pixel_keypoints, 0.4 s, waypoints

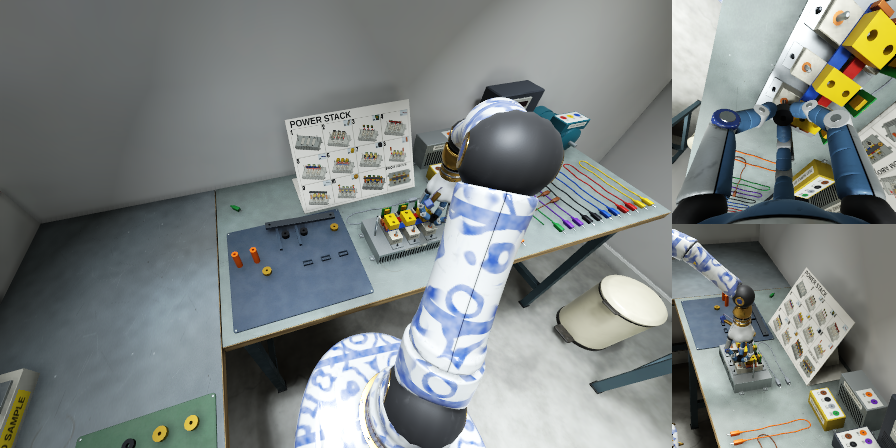R 275 -21 779, -1 66 75, -30 -72 62, 18, tips 0 -17 146, 14 8 147, -15 8 146. Base. Camera 690, 0 -65 -76

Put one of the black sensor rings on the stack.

R609441503598494509594485497t500508496i490492494m511494494 B500500500
